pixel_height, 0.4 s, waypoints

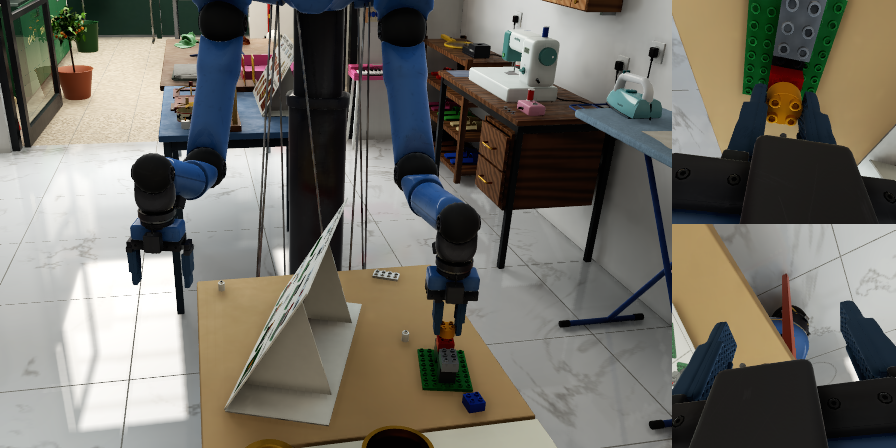R -330 673 1201, 0 100 0, -100 0 7, 94. L 236 731 1137, 0 100 0, -100 0 2, 30. Base. Camera 825, 1 41 91, 100 -2 0

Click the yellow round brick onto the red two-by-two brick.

R162277152 L446327090500500500470 B500500500
